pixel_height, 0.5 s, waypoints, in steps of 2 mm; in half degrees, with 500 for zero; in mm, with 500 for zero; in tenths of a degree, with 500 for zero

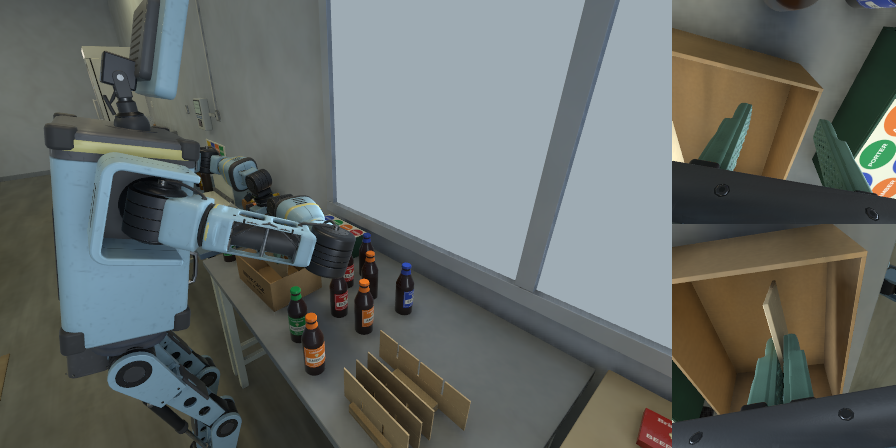R -205 537 896, -18 96 20, -70 2 -72, 3. L -256 526 1086, 12 99 10, 71 -15 68, 56. Base. Camera 1444, -1 42 91, 100 3 0

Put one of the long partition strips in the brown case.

R280245477478492477501 L272230459 B500500500
